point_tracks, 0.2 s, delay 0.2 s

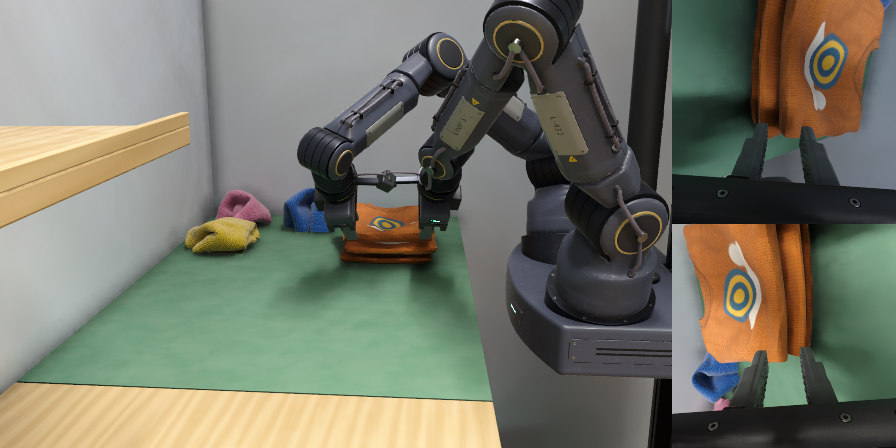R 29 2 1298, 20 50 84, -5 86 -50, 29. L 163 1 1289, -4 51 86, 5 -86 51, 29. Base. Camera 1192, -2 -97 -25
0: (337.6, 188.4, 1.197)
1: (351.3, 212.6, 1.311)
2: (350.2, 235.9, 1.286)
10: (434.9, 187.0, 1.186)
11: (424.2, 211.8, 1.302)
12: (424.5, 235.1, 1.277)
base: (0.000, 0.000, 0.000)

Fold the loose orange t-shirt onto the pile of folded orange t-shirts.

0: (332.6, 170.9, 1.188)
1: (347.3, 198.7, 1.300)
2: (345.3, 222.8, 1.271)
10: (433.4, 172.5, 1.150)
11: (424.0, 201.3, 1.265)
12: (423.7, 225.9, 1.237)
